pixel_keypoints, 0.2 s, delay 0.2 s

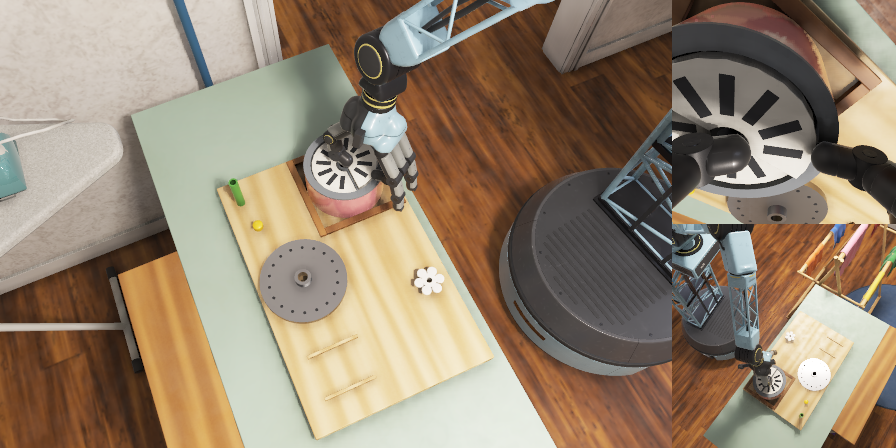R 50 -103 1118, -11 59 80, 87 45 -21, 41, tips 0 -35 159, 30 95 176, 0 29 159, -30 95 176. Camera 1076, -3 -43 -90

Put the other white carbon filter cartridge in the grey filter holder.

R535353501515412500536427503t500506497i500500500m500490496r500500500
